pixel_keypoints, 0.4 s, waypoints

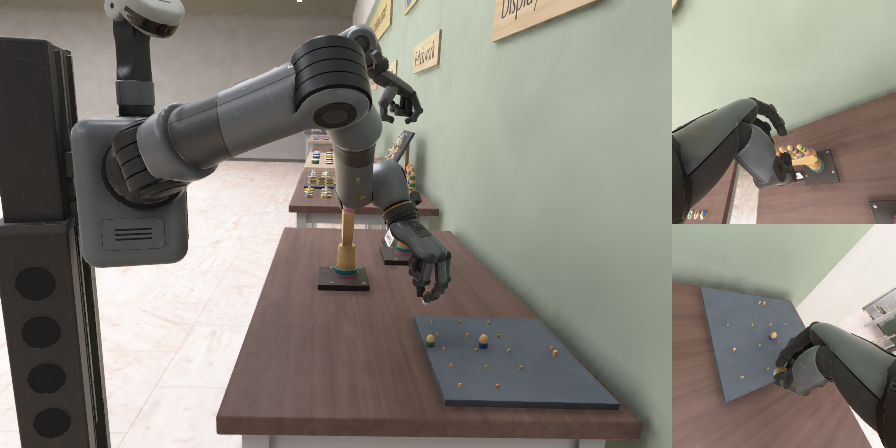R 168 125 904, -3 97 24, 65 21 -73, 6, tips 16 37 123, 25 60 124, 6 59 124, -13 41 58. L 161 -257 1247, -3 97 23, -95 5 -32, 14, tips 17 -25 107, 26 -68 110, 6 -44 75, -13 -40 67. Base. Camera 1156, 3 -97 -23

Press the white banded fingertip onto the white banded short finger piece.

R578441543568530537577534544t501508497i500496499m500497499r500503498 L564277501556349502566350500t500500500i500500500m500500500r500500500 B500500500
